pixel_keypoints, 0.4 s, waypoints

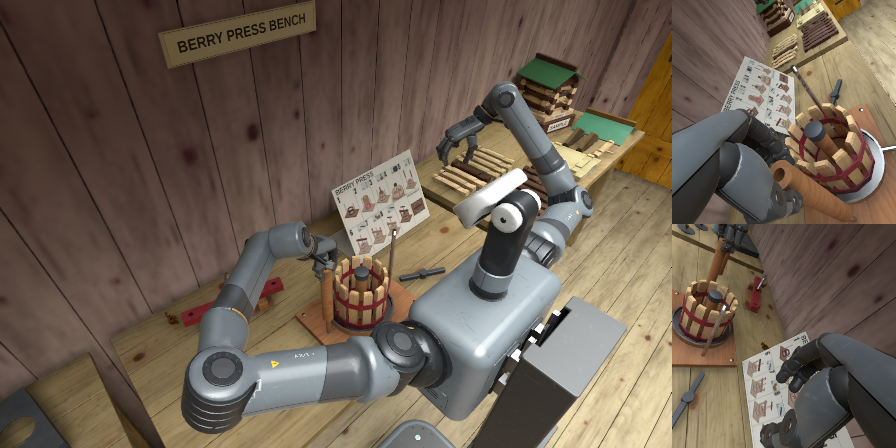R 368 -198 1217, 2 76 65, -100 4 -2, 47, tips 17 15 124, 26 79 125, 6 78 124, -13 40 66. L -26 119 1017, 3 75 66, -44 61 -66, 23, tips 16 -25 123, 25 -65 125, 6 -64 125, -14 -43 56. Base. Camera 1057, -1 -75 -66

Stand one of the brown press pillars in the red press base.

R625349500627402500608403500t500500500i500500500m500500500r500500499 L487544542487596543492585533t502485496i499510497m500506498r500501500
